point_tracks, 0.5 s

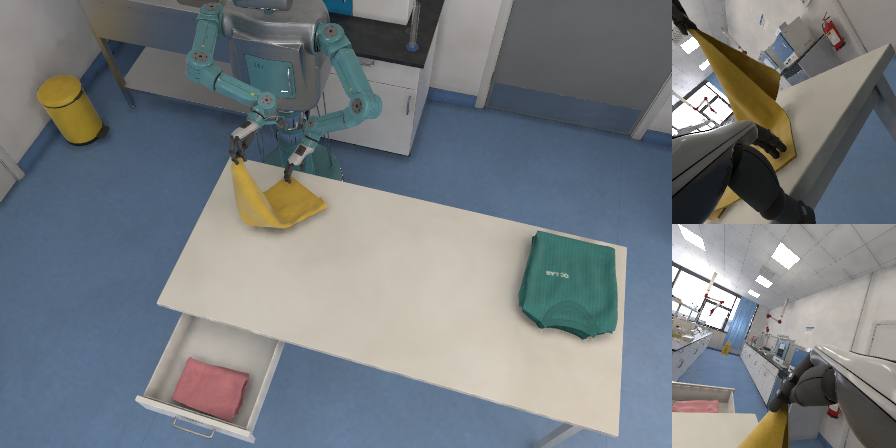R -329 -220 1934, -12 96 24, -70 9 -71, 0, tips 1 57 119, 19 31 117, 11 59 128. L -169 -206 2303, -12 68 72, 57 -55 61, 80, tips 15 1 124, 21 -95 125, 4 -94 125. Base. Camera 2678, -3 -52 -85
0: (242.5, 124.1, 1.905)
1: (242.1, 159.1, 1.941)
2: (237.3, 159.1, 1.927)
3: (0.001, 0.057, 0.119)
4: (0.019, 0.031, 0.117)
5: (0.011, 0.059, 0.128)
10: (295.9, 150.1, 2.217)
11: (301.4, 166.9, 2.334)
12: (286.2, 178.9, 2.272)
13: (0.015, 0.001, 0.124)
14: (0.021, -0.095, 0.125)
15: (0.004, -0.094, 0.125)
base: (0.000, 0.000, 0.000)

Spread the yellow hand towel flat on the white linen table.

0: (246.2, 120.5, 1.915)
1: (245.7, 155.4, 1.951)
2: (241.0, 155.4, 1.937)
3: (0.019, 0.081, 0.106)
4: (0.018, 0.028, 0.114)
5: (0.005, 0.039, 0.118)
10: (299.8, 147.9, 2.225)
11: (304.8, 165.3, 2.341)
12: (289.4, 176.5, 2.279)
14: (0.021, -0.094, 0.125)
